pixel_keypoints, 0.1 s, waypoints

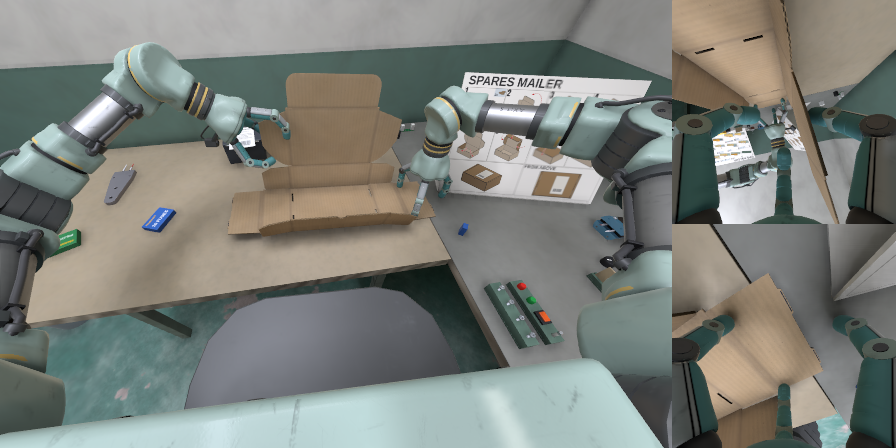R 234 -77 652, 3 62 78, 62 60 -50, 120, tips 0 -68 145, 58 34 147, -59 35 146. L -135 -182 536, 72 28 64, -39 -60 70, 59, tips 0 37 139, 33 -19 139, -32 -19 139. Base. Head -6 52. Camera 483, 0 -62 -79

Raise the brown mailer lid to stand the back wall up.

R592414520564447513599482524t500500501i500501500m511496503 L389337456438380464441403478t500498499i500500500m499500500 B500499500 E499500
